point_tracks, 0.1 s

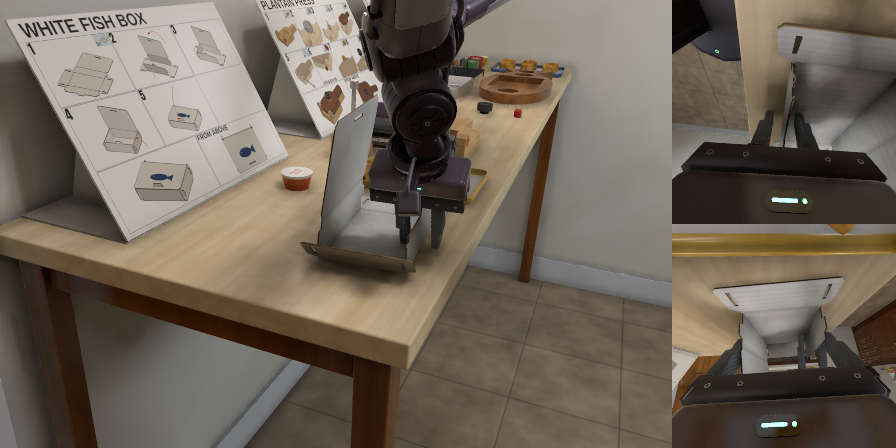R 85 -54 855, -24 91 -33, 95 15 -29, 110. L 109 14 781, 11 68 73, -95 -15 28, 30. Base. Camera 342, 2 -92 -40
0: (412.5, 111.8, 0.895)
1: (351.4, 178.7, 0.873)
2: (441.7, 190.5, 0.836)
10: (418.4, 163.9, 0.693)
11: (400.9, 230.8, 0.788)
12: (439.0, 236.7, 0.773)
base: (0.000, 0.000, 0.000)

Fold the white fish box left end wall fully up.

0: (412.6, 112.0, 0.895)
1: (351.5, 178.8, 0.873)
2: (441.8, 190.7, 0.836)
10: (418.7, 148.5, 0.678)
11: (400.8, 218.7, 0.773)
12: (439.6, 224.4, 0.758)
